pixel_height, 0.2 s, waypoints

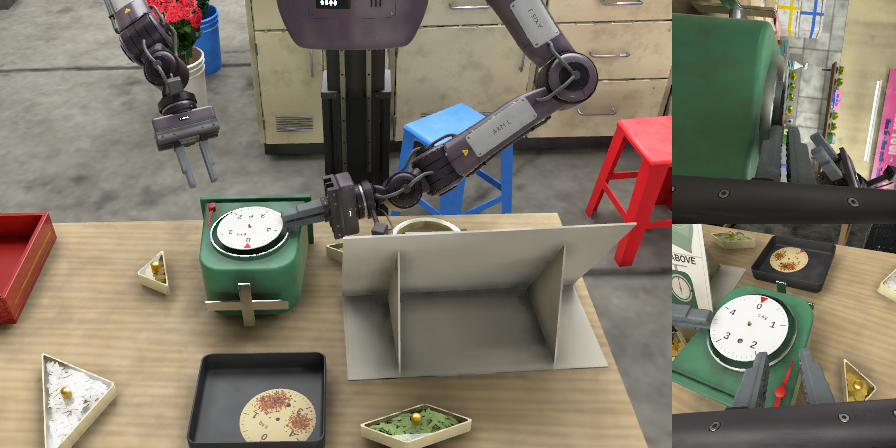R -258 730 1053, 32 64 -70, -91 0 -41, 28. L -106 788 1007, -97 8 -23, -8 -100 -2, 5. Base. Camera 921, -2 62 78, 100 3 0

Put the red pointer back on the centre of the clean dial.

R204182176500517500500 L297212141500500500503 B500500500
